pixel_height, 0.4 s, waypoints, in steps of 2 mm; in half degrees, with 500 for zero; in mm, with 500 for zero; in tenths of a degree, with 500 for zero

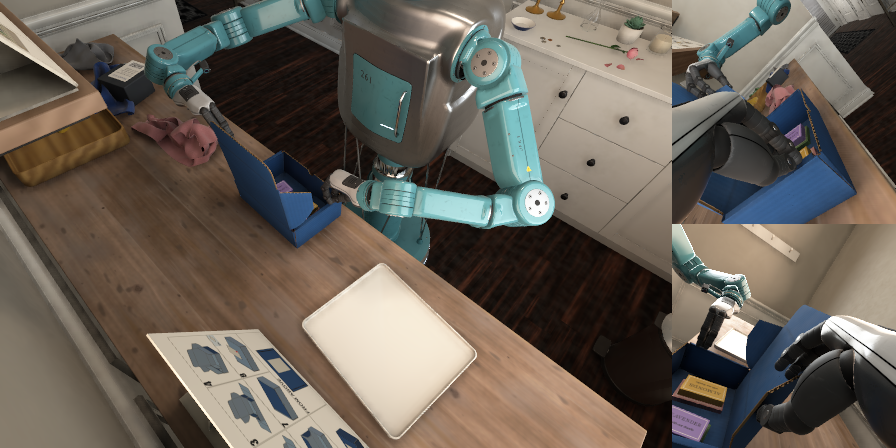R -245 577 690, 48 83 -28, 44 -50 -75, 42, tips 14 18 124, 21 75 126, 4 75 125. L 15 686 598, -29 93 24, 71 38 -59, 0, tips 13 -48 122, 21 -50 125, 4 -49 124. Base. Camera 1575, 2 80 60, 100 -3 0

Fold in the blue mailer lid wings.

R228135503497517474507t504498500i500504500m499506500 L333199442500500499500t506476487i497519489m501509495
